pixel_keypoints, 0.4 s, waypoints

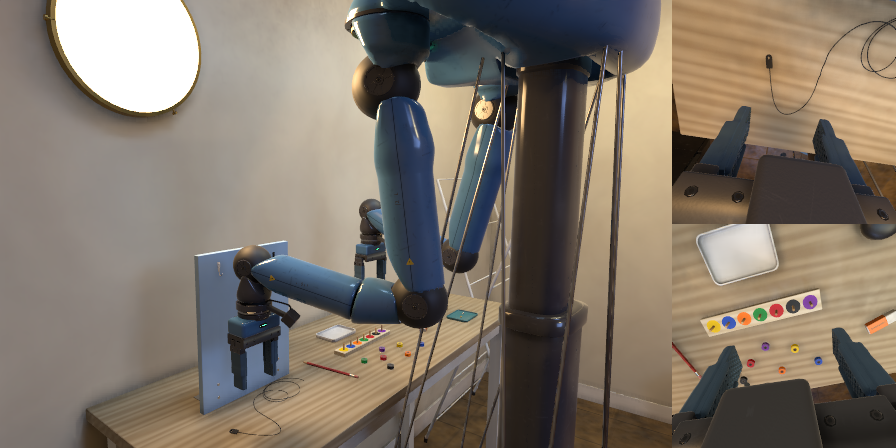R 108 181 1389, 0 99 12, 68 -8 73, 94. L -159 299 882, 0 99 12, 63 -9 77, 66. Camera 1323, 0 -99 -12

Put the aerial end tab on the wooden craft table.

done
